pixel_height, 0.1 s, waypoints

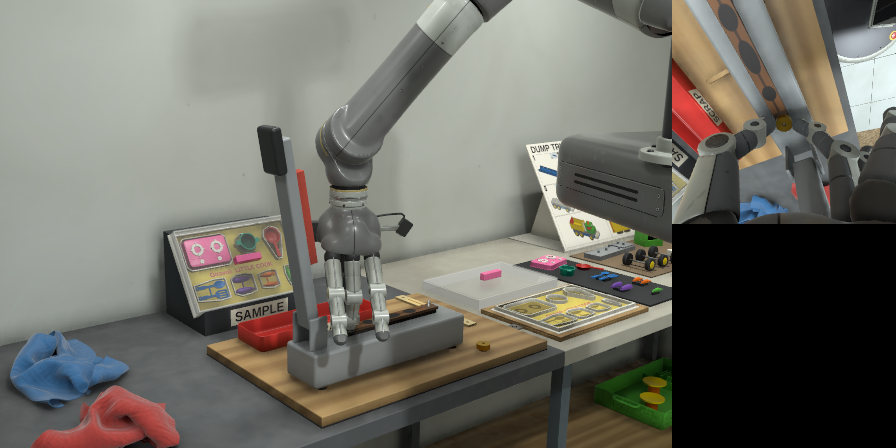R 21 428 1209, 0 100 0, 16 0 -99, 21, tips 0 -23 176, 30 125 157, 0 21 178, -30 120 161. Camera 543, 0 23 97, 100 -1 0

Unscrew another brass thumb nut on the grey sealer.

R346313115500447500482t500509497i500492507m500486495r500495504
